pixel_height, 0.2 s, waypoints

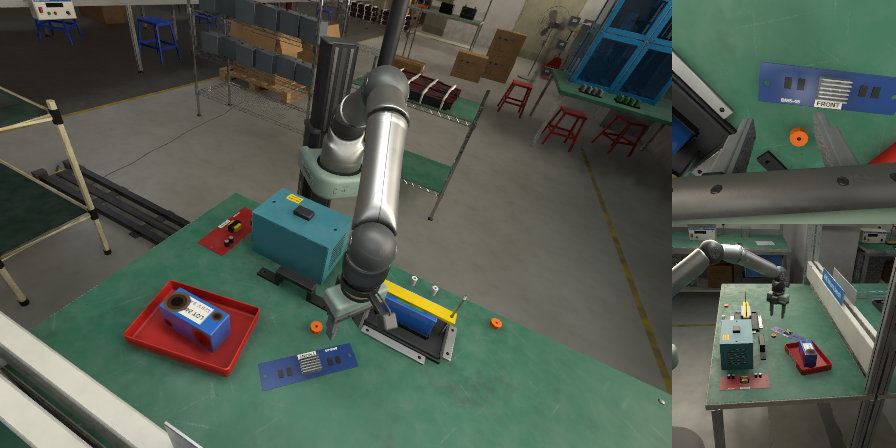R 117 560 370, 0 100 1, -86 1 -51, 55. Base. Camera 662, 11 63 77, 98 -17 0

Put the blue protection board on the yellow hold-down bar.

R323338087499515500500
